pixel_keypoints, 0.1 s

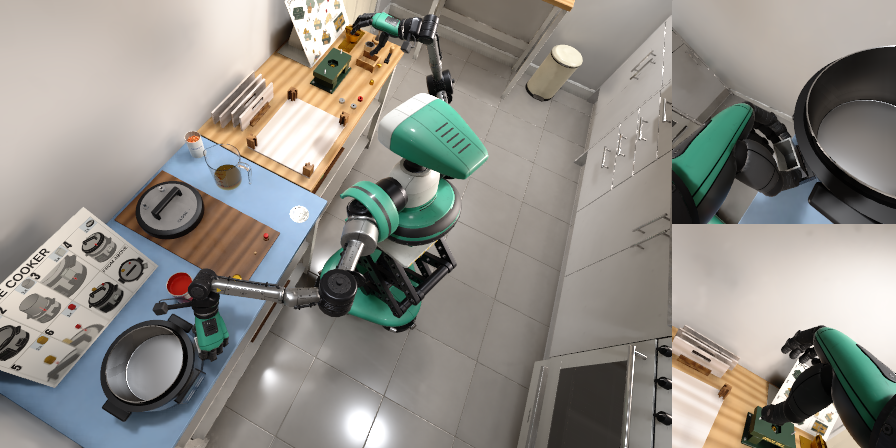R 94 -613 1187, -55 16 82, -70 -62 -35, 77, tips 15 1 124, 21 92 126, 4 93 125, -13 93 121, -27 93 108. L -370 333 971, -41 49 77, -44 -84 30, 38, tips 15 -16 124, 21 -69 125, 4 -70 125, -13 -62 122, -28 -64 110. Base. Camera 1986, 13 -45 -88

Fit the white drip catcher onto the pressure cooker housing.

R550194500535242498518212501t500500500i500500500r500499500l500501500 L371665499363668497368691503t501477495i499515496m500510497r500500500 B500500500
